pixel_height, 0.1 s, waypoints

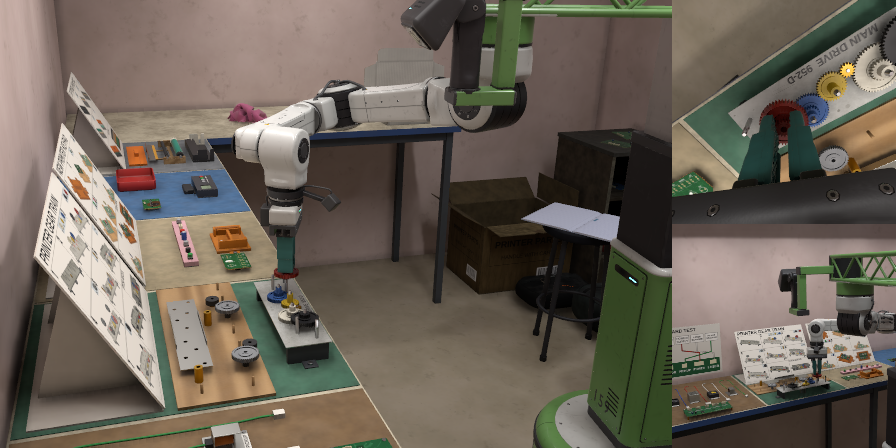R -85 530 1258, 0 100 0, -8 0 -100, 14. Base. Camera 626, 1 34 94, 100 -2 0

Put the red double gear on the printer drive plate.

R285265092500500500486 B500500500
